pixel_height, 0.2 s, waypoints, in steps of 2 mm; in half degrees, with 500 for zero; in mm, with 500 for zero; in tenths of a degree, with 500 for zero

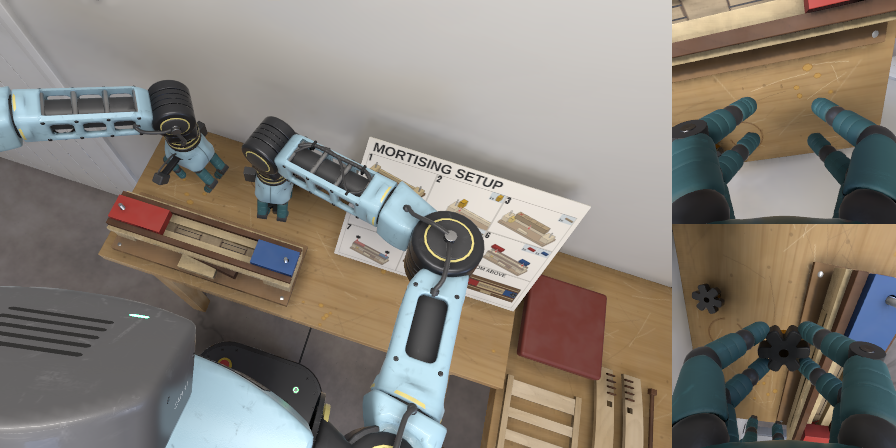R -51 817 362, 0 100 2, -13 2 -99, 23, tips 19 -20 130, 19 20 131, -19 20 131, -19 -20 131. L -212 826 424, 0 100 0, -88 0 47, 46, tips 19 31 131, 19 -31 131, -19 -31 131, -19 31 131. Base. Camera 1757, 8 93 36, 100 -8 0

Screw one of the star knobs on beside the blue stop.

R278229477498500500486t500514495i500477491m500478491r500523491 L199173466t500500500i500500500m500500500r500500500 B500500500
